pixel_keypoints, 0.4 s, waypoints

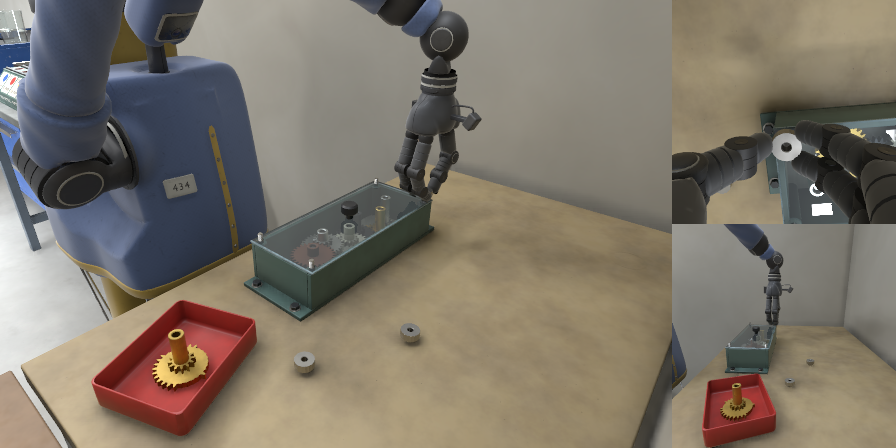R 171 -71 873, -1 87 48, -77 30 -56, 17, tips 0 -21 176, 15 19 177, -15 18 177. Base. Camera 1283, 0 -88 -48

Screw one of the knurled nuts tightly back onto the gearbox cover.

R597351498596445483585442511t500510496i500493498m500493497 B500500500
